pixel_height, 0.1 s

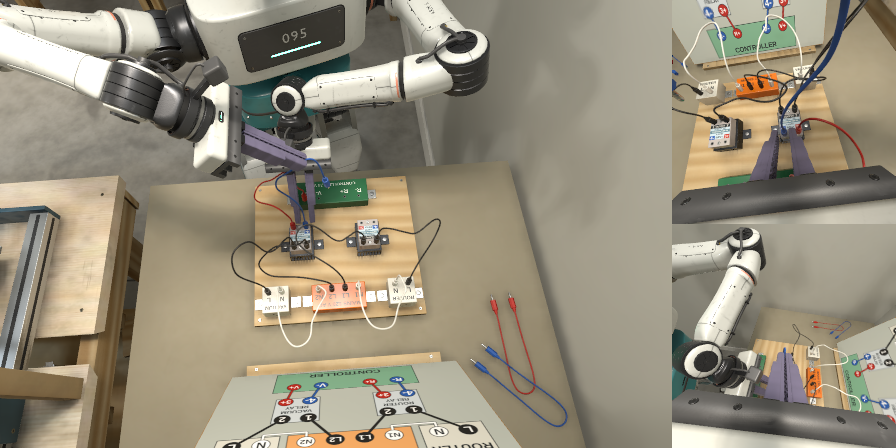R -76 594 375, 71 71 5, 7 0 -100, 2. L -84 834 387, 4 84 -54, -100 0 -7, 19. Base. Camera 930, -2 91 40, 100 2 0

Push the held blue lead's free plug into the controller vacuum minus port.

R294161330500500500498 L304202124501500501500 B500500500
